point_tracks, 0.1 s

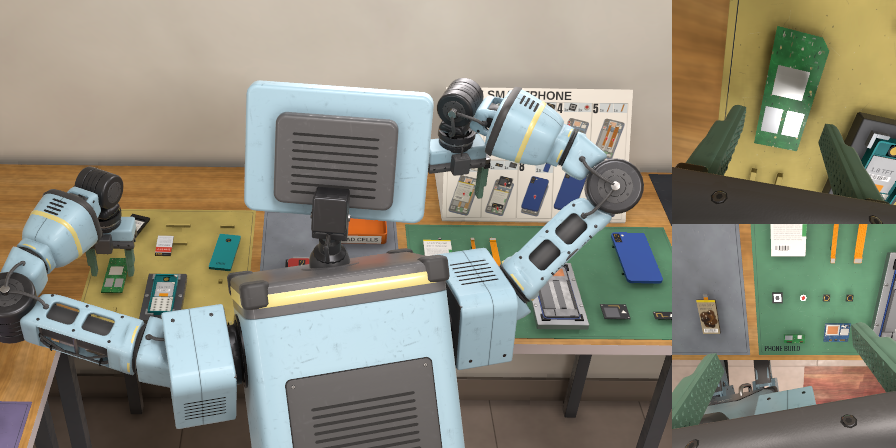R 221 -57 1898, -2 78 62, 97 -13 20, 110. L -460 93 2015, -2 78 62, 100 1 2, 64. Base. Camera 1370, 2 -78 -62
0: (454.6, 142.2, 1.823)
1: (416.7, 198.1, 1.885)
2: (480.2, 189.7, 1.911)
10: (104.1, 222.5, 1.940)
11: (132.1, 268.3, 2.015)
12: (91.3, 268.1, 2.014)
base: (0.000, 0.000, 0.000)

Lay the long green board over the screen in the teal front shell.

0: (454.6, 142.2, 1.823)
1: (416.7, 198.1, 1.885)
2: (480.2, 189.7, 1.910)
10: (105.0, 225.0, 1.947)
11: (130.1, 270.5, 2.022)
12: (95.0, 270.4, 2.021)
